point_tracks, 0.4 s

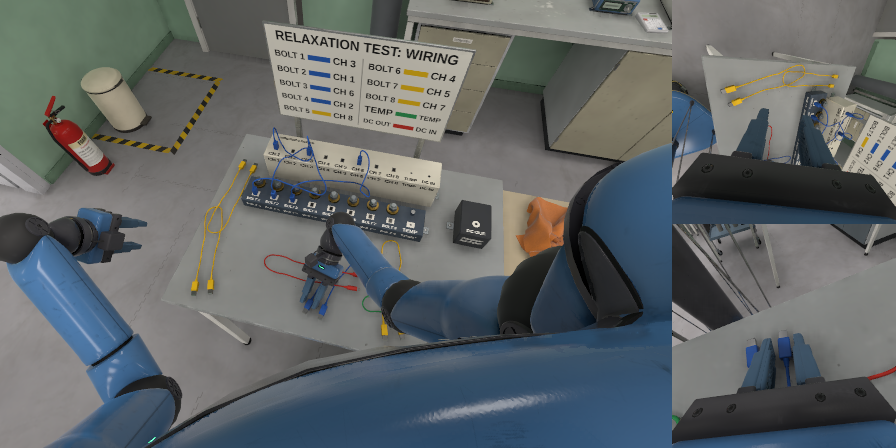R -71 209 889, -37 91 17, -88 -40 23, 26. L -435 22 704, 15 0 99, 27 -96 -4, 40. Base. Head -21 60. Camera 1747, 0 -50 -87
0: (325.2, 260.2, 0.869)
1: (316.4, 303.4, 0.884)
2: (301.9, 295.7, 0.895)
10: (83.1, 235.0, 0.586)
11: (137.4, 219.9, 0.703)
12: (130.6, 246.5, 0.706)
base: (0.000, 0.000, 0.000)
head: (-0.365, 1.052)

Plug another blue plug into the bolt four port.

0: (325.4, 260.4, 0.869)
1: (312.3, 301.2, 0.887)
2: (306.0, 297.9, 0.892)
10: (83.2, 234.9, 0.586)
11: (137.4, 219.8, 0.704)
12: (130.7, 246.4, 0.706)
head: (-0.363, 1.051)
